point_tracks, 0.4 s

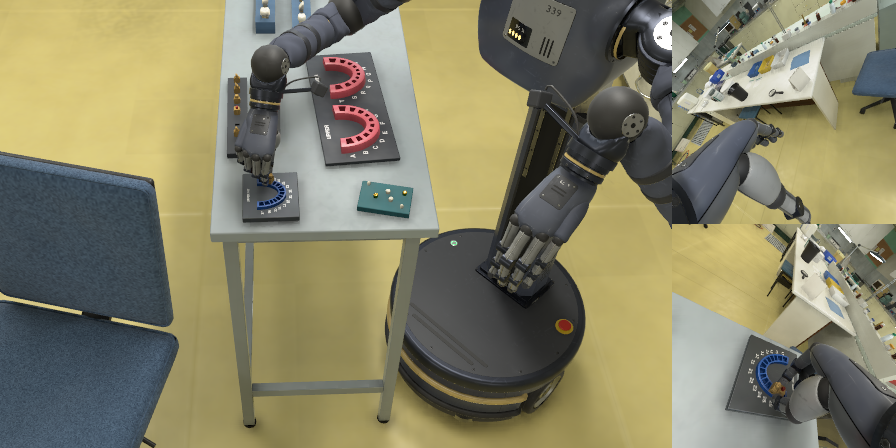R -139 -96 1596, -4 68 73, -20 71 -67, 3, tips 15 33 124, 16 59 125, 7 44 69, -10 42 61, -21 40 55. L 260 37 1103, -3 66 75, 73 -50 47, 96, tips 15 12 123, 21 -106 124, 4 -106 125, -13 -107 122, -28 -104 102. Base. Camera 1178, 3 -66 -75
0: (263.9, 128.8, 1.508)
1: (267.0, 170.9, 1.603)
2: (264.1, 178.7, 1.588)
3: (0.015, 0.033, 0.124)
4: (0.016, 0.059, 0.125)
5: (0.007, 0.044, 0.069)
6: (-0.010, 0.042, 0.061)
7: (-0.021, 0.040, 0.055)
10: (543.0, 189.6, 1.013)
11: (548.5, 228.3, 1.130)
12: (496.9, 271.8, 1.076)
13: (0.015, 0.012, 0.123)
14: (0.021, -0.106, 0.124)
15: (0.004, -0.106, 0.125)
16: (-0.013, -0.107, 0.122)
17: (-0.028, -0.104, 0.102)
base: (0.000, 0.000, 0.000)

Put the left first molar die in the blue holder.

0: (263.6, 129.8, 1.510)
1: (266.6, 172.3, 1.605)
2: (264.1, 179.0, 1.591)
3: (0.016, 0.037, 0.123)
4: (0.016, 0.056, 0.125)
5: (0.007, 0.044, 0.068)
6: (-0.010, 0.042, 0.060)
